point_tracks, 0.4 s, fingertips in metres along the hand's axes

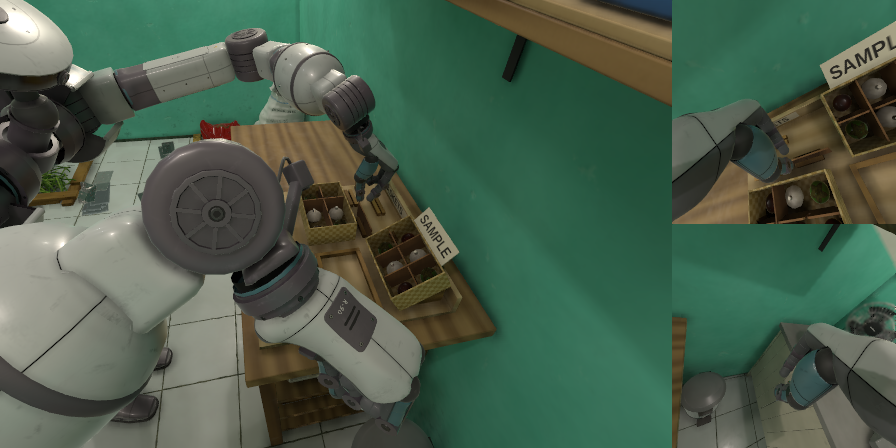R 21 175 368, -6 74 67, 89 35 -31, 4, tips 21 40 153, 24 76 154, 9 54 93. L 75 -74 894, -27 74 62, -88 8 -48, 0, tips 21 -44 153, 24 -73 155, 9 -55 93. Base. Camera 649, 6 -74 -67
0: (369.2, 330.5, 0.287)
1: (344.4, 386.8, 0.372)
2: (365.8, 398.5, 0.364)
3 thumb: (0.021, 0.040, 0.153)
4 index: (0.024, 0.076, 0.154)
5 middle: (0.009, 0.054, 0.093)
10: (381.9, 152.6, 0.819)
11: (361.7, 193.9, 0.889)
12: (368.4, 193.5, 0.898)
13 thumb: (0.021, -0.044, 0.153)
14 index: (0.024, -0.073, 0.155)
15 middle: (0.009, -0.055, 0.093)
base: (0.000, 0.000, 0.000)

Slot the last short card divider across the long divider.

0: (369.4, 330.5, 0.287)
1: (344.6, 386.8, 0.372)
2: (365.9, 398.5, 0.364)
3 thumb: (0.022, 0.040, 0.153)
10: (379.7, 165.7, 0.843)
11: (360.2, 204.9, 0.913)
12: (366.7, 204.5, 0.922)
14 index: (0.024, -0.072, 0.155)
